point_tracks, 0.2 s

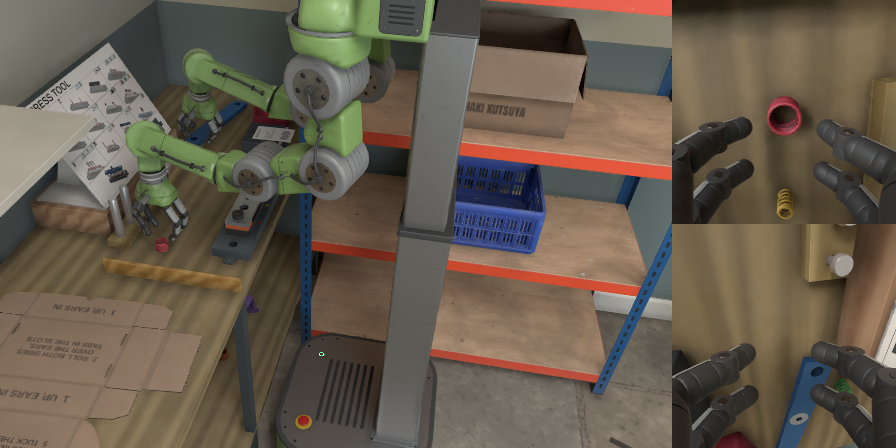R -389 -264 1744, -18 53 83, -95 -31 0, 40, tips 18 -28 147, 18 28 146, -18 29 147, -18 -29 147. L -422 12 1485, -3 79 62, -96 -19 21, 47, tips 18 32 147, 18 -32 147, -18 -32 147, -18 32 146. Base. Camera 985, 3 -79 -62
0: (199.2, 101.9, 1.645)
1: (209.6, 134.4, 1.744)
2: (189.6, 127.8, 1.744)
3: (0.018, -0.028, 0.147)
4: (0.018, 0.028, 0.146)
5: (-0.018, 0.029, 0.147)
6: (-0.018, -0.029, 0.147)
10: (154.8, 187.7, 1.412)
11: (150.1, 225.4, 1.492)
12: (174.9, 230.8, 1.479)
13: (0.018, 0.032, 0.147)
14: (0.018, -0.032, 0.147)
15: (-0.018, -0.032, 0.147)
16: (-0.018, 0.032, 0.146)
base: (0.000, 0.000, 0.000)

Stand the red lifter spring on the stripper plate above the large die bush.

0: (194.3, 96.8, 1.683)
1: (204.3, 125.8, 1.789)
2: (183.7, 121.3, 1.782)
3: (0.018, -0.029, 0.147)
4: (0.018, 0.028, 0.147)
5: (-0.018, 0.028, 0.147)
6: (-0.018, -0.028, 0.147)
10: (154.8, 187.7, 1.412)
11: (150.1, 225.4, 1.493)
12: (175.0, 230.8, 1.479)
13: (0.018, 0.031, 0.147)
16: (-0.018, 0.032, 0.147)
